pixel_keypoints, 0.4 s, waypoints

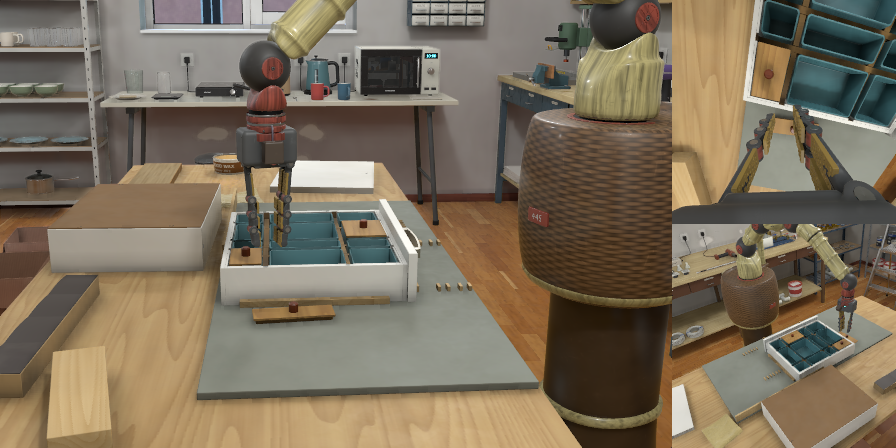R -115 15 1323, -1 96 27, 94 -9 34, 29. Base. Camera 509, 0 -96 -27

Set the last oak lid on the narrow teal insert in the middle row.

R455472467442580467471575467 B500500500
